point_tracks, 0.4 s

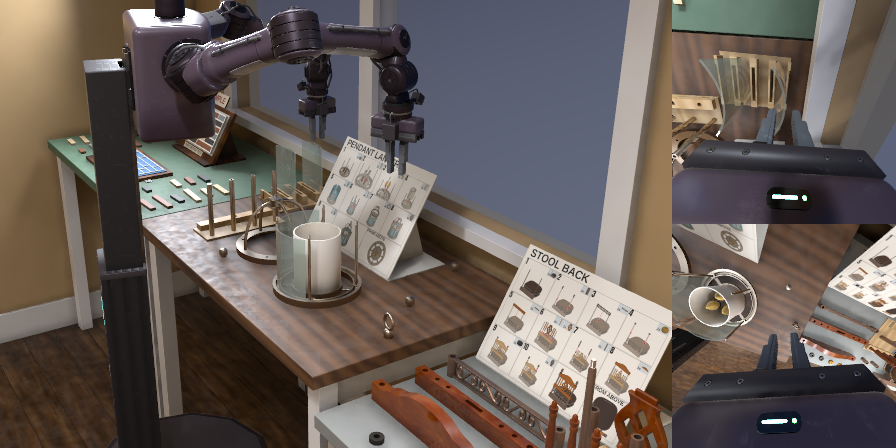R 137 -126 1938, 0 93 38, 87 19 -46, 18. L -59 -283 2738, 0 93 38, 86 -19 47, 22. Base. Camera 990, 0 -92 -38
0: (396.7, 115.8, 1.893)
1: (387.8, 166.0, 1.947)
2: (402.9, 168.7, 1.930)
10: (316.2, 97.8, 2.692)
11: (322.1, 133.7, 2.747)
12: (310.7, 135.6, 2.728)
base: (0.000, 0.000, 0.000)

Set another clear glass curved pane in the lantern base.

0: (396.9, 115.9, 1.893)
1: (388.0, 166.1, 1.947)
2: (403.0, 168.7, 1.930)
10: (316.1, 110.7, 2.705)
11: (321.9, 146.0, 2.762)
12: (310.7, 148.0, 2.742)
